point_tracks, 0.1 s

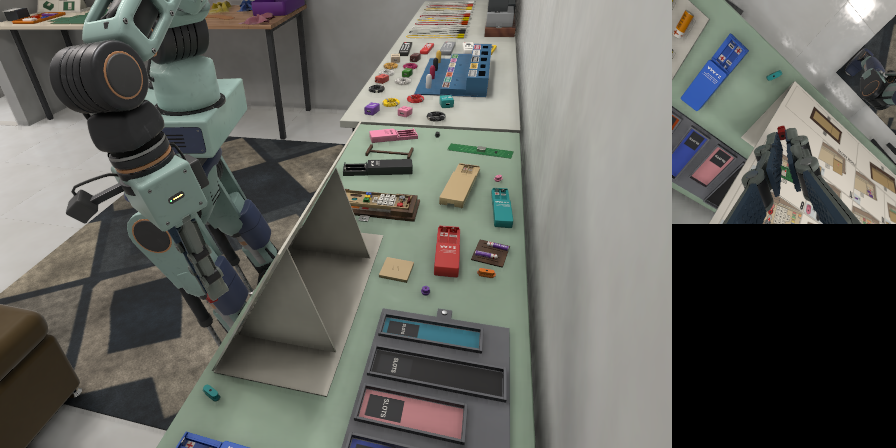R -166 76 632, 24 78 58, -65 -32 69, 8. Base. Camera 588, -6 -83 -56
0: (170.2, 207.5, 0.563)
1: (214.7, 284.4, 0.623)
2: (204.9, 276.0, 0.642)
base: (0.000, 0.000, 0.000)

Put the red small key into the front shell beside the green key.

0: (205.7, 175.4, 0.609)
1: (239.6, 248.5, 0.675)
2: (225.7, 244.9, 0.687)
